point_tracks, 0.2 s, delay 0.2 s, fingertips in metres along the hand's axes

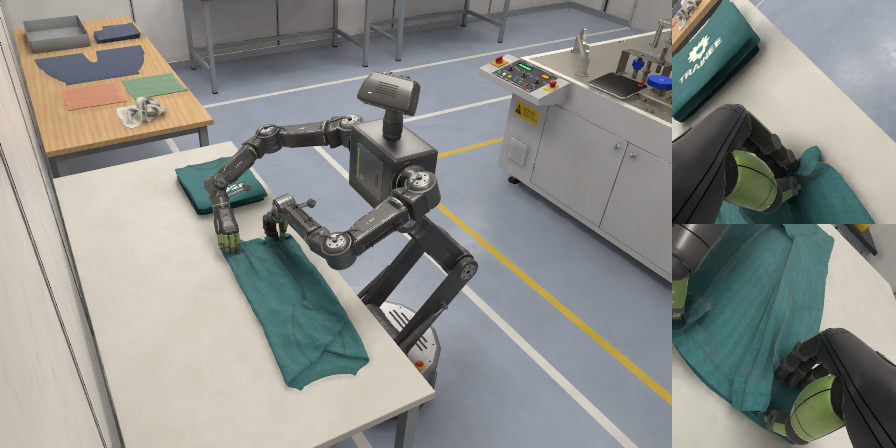R -357 76 2040, -1 83 55, 39 51 -76, 29, tips 15 25 124, 21 69 125, 4 69 125, -13 70 122, -27 72 109. L -199 41 2093, -2 82 57, 40 53 -75, 2, tips 15 -32 125, 22 -48 125, 3 -49 125, -13 -47 121, -28 -49 110. Base. Camera 1274, 2 -81 -58
0: (229.1, 215.8, 1.973)
1: (230.4, 241.0, 2.059)
2: (234.0, 248.7, 2.021)
3 thumb: (0.015, 0.025, 0.124)
4 index: (0.021, 0.069, 0.125)
5 middle: (0.004, 0.069, 0.125)
6 ring: (-0.013, 0.070, 0.122)
7 little: (-0.027, 0.072, 0.109)
10: (278.1, 206.5, 2.024)
11: (280.4, 236.3, 2.084)
12: (278.3, 232.9, 2.101)
13 thumb: (0.015, -0.032, 0.125)
14 index: (0.022, -0.048, 0.125)
15 middle: (0.003, -0.049, 0.125)
16 ring: (-0.013, -0.047, 0.121)
17 little: (-0.028, -0.049, 0.110)
base: (0.000, 0.000, 0.000)

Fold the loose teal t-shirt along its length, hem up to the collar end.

0: (229.3, 217.3, 1.975)
1: (230.8, 242.6, 2.059)
2: (234.0, 249.3, 2.027)
3 thumb: (0.015, 0.028, 0.124)
4 index: (0.021, 0.065, 0.125)
5 middle: (0.004, 0.064, 0.125)
6 ring: (-0.013, 0.065, 0.122)
7 little: (-0.027, 0.067, 0.109)
10: (278.1, 207.5, 2.026)
11: (280.3, 237.1, 2.087)
12: (278.5, 234.0, 2.102)
13 thumb: (0.017, -0.053, 0.118)
14 index: (0.020, -0.038, 0.121)
15 middle: (0.004, -0.044, 0.123)
